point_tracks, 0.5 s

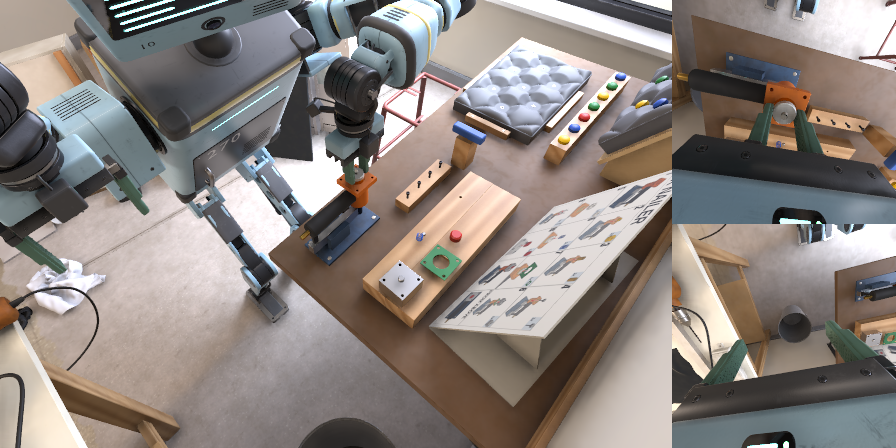R -308 12 519, 8 57 81, 70 -62 36, 110. L 42 -106 814, 7 57 82, 69 -62 37, 30. Base. Camera 768, -8 -57 -82
0: (33.6, 168.8, 0.422)
1: (50.3, 264.8, 0.496)
2: (141.6, 201.9, 0.543)
10: (353.7, 125.7, 0.715)
11: (364.1, 164.1, 0.823)
12: (347.4, 178.2, 0.804)
base: (0.000, 0.000, 0.000)

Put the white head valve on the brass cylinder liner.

0: (33.7, 168.8, 0.422)
1: (50.4, 264.8, 0.496)
2: (141.7, 201.9, 0.543)
10: (353.8, 126.0, 0.716)
11: (366.2, 162.7, 0.826)
12: (345.5, 180.2, 0.803)
